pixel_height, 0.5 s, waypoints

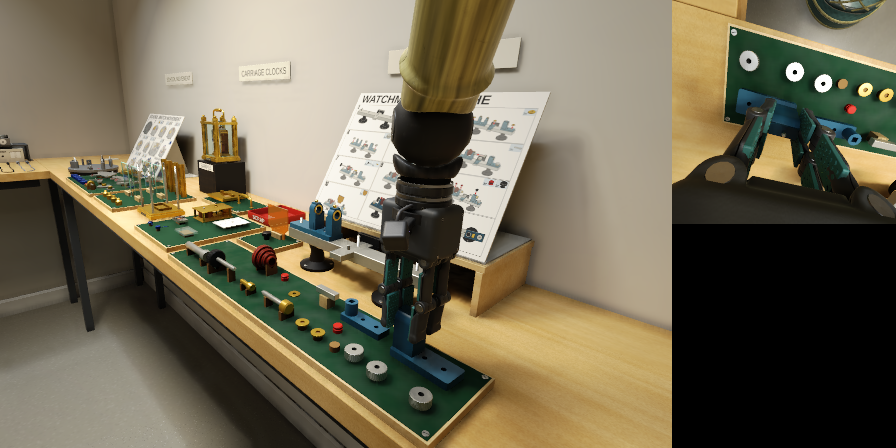R 103 246 428, 0 100 0, -65 0 76, 32. Base. Camera 305, 1 29 96, 100 -3 0

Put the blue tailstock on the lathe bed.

R404256111500498500469
